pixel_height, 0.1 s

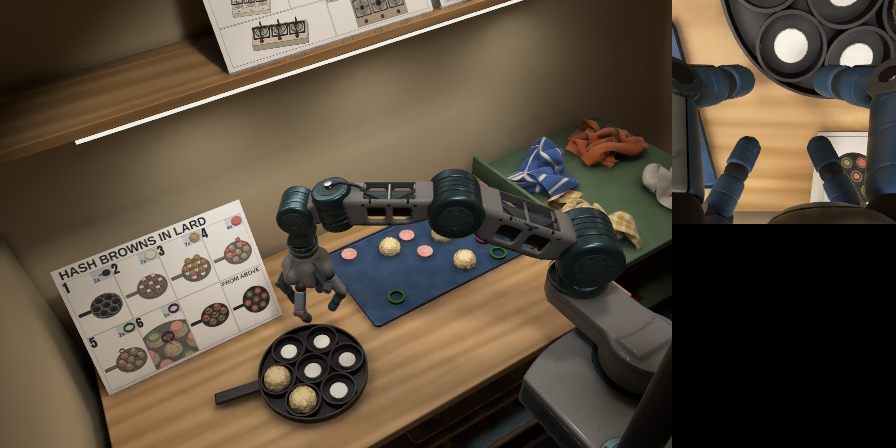R -135 904 778, 0 100 0, -96 0 29, 65, tips 0 -42 158, 42 0 158, 0 42 158, -42 0 158. Base. Camera 1024, -6 66 75, 100 9 0

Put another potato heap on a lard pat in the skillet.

R326283120500500499499t500501500i500500500m500500500r500500500 B500500500
